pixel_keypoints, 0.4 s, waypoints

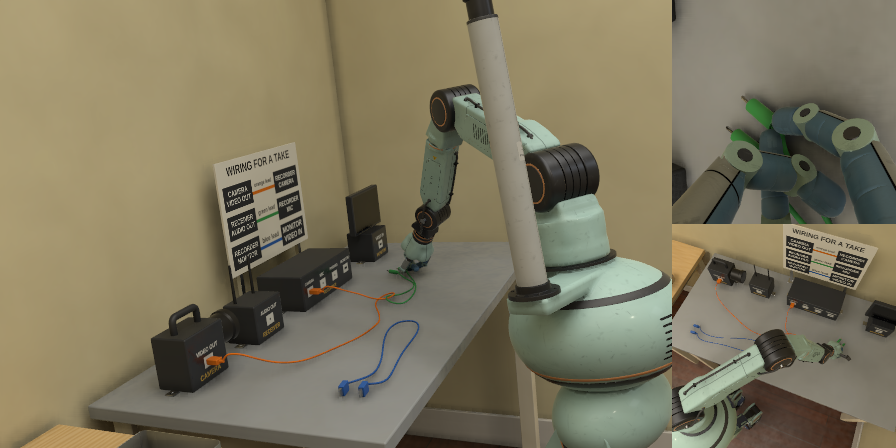R 213 134 2122, -20 65 74, 41 74 -54, 16, tips 0 28 102, 8 -5 143, -10 -4 144. Base. Camera 587, -12 -97 -20

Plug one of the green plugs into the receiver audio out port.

R582528500568560499572571501t500500499i486501492m515500492 B500500500
